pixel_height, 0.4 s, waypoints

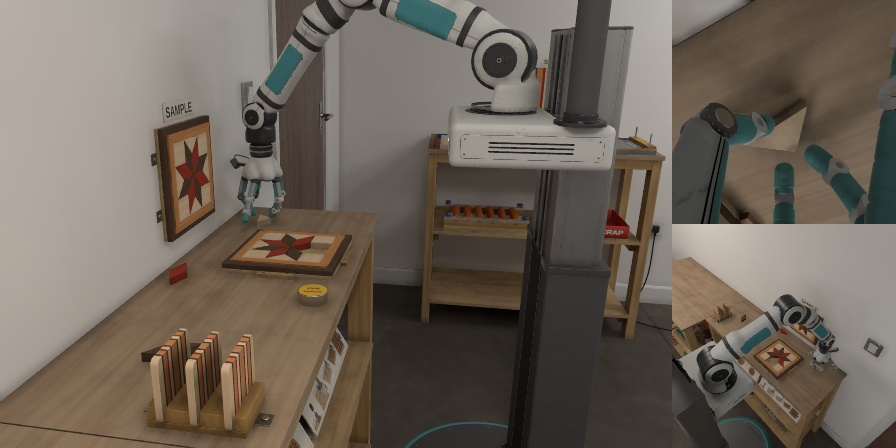R -193 430 1494, 0 100 0, 100 0 1, 37, tips 0 -27 147, 112 -36 130, 16 21 147, -15 21 147, -109 -35 133. Base. Camera 465, 0 30 95, 100 0 0

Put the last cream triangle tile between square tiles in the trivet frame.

R263215020500500500501t500500499i501500499m500501500r500500500l496499496 B500500500
